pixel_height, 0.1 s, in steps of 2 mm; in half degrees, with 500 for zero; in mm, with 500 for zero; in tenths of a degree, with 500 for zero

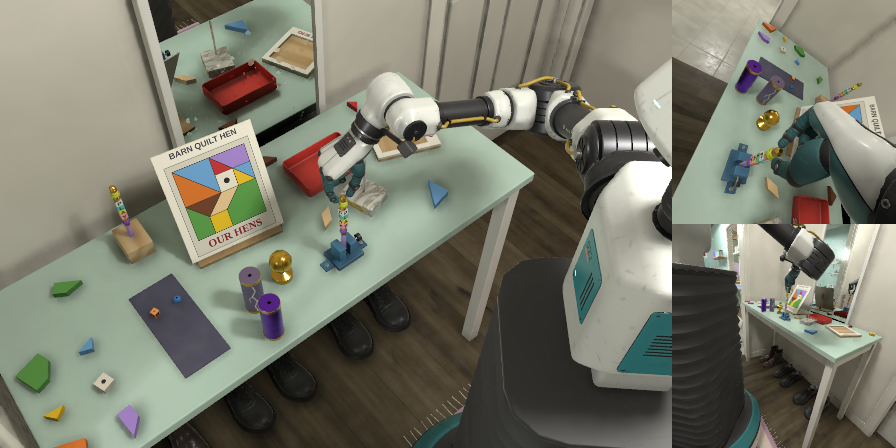R -5 1020 880, 0 100 0, -90 1 -43, 8, tips 14 31 124, 15 62 126, 7 45 63, -10 42 56, -22 42 51. Base. Camera 2019, -1 78 62, 100 2 0

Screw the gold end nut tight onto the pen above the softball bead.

R341194500500500500512t501493500i499510499m500499504r500499506l501498504 B500500500
